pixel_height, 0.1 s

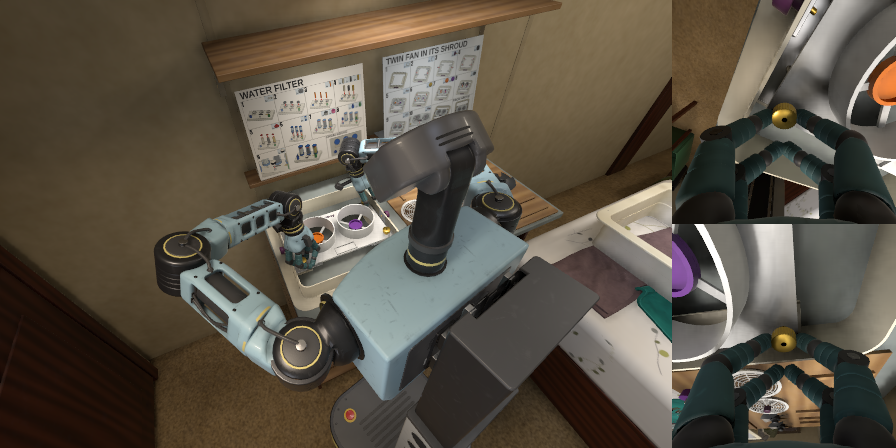R 75 757 856, 29 95 8, -27 0 96, 20, tips 18 -18 131, 19 18 131, -19 8 129, -19 -7 129. L -133 760 581, 14 99 -10, 60 0 80, 17, tips 19 17 130, 19 -16 131, -19 -6 128, -19 5 127. Base. Camera 828, -4 72 70, 100 6 0

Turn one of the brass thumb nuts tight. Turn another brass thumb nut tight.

R369199071499543507483t500515493i500476489m500482490r500517490 L305262068502531503486t500485494i500523489m500515492r500486493 B500500500
